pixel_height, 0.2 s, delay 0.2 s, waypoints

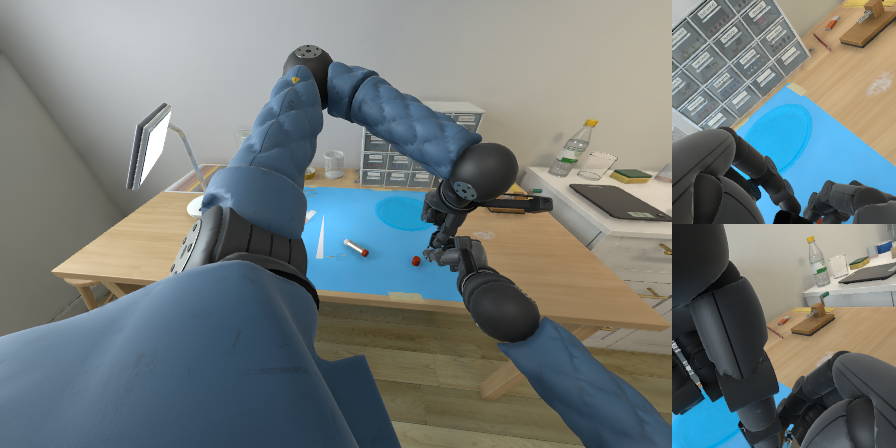R 223 358 357, -40 54 74, 88 0 48, 23, tips 15 26 124, 25 66 124, 6 66 124, -14 43 56. L 219 320 362, 0 100 0, -18 0 -98, 9, tips 13 -27 122, 25 -60 124, 6 -45 63, -14 -43 56. Camera 473, 0 62 78, 100 0 0

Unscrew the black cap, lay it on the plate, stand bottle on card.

R436249113500500501485t508541481i498480492m500480491r500500500 L437235152500469500491t511464484i497536478m500500500r500500500
